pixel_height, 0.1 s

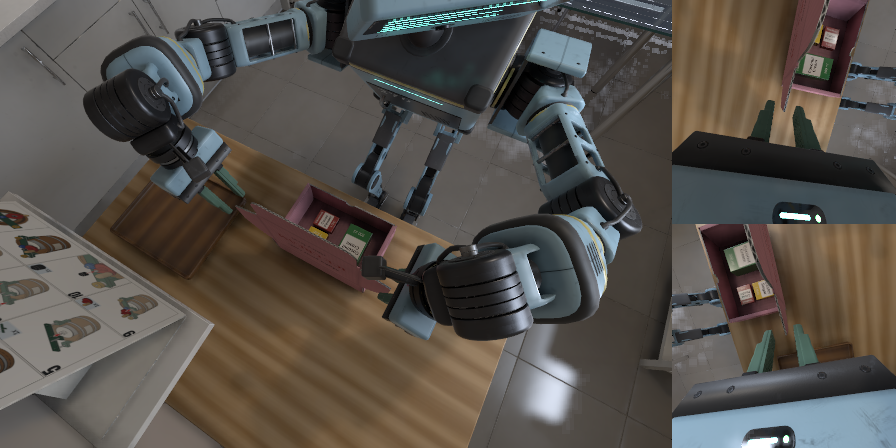R -220 495 244, 29 94 -18, -51 0 -86, 28. L 57 503 84, -30 94 18, 50 -1 87, 27. Base. Camera 717, -6 93 36, 100 6 0

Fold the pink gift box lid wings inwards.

R226203222500500500500 L386294213500500500499 B488500499
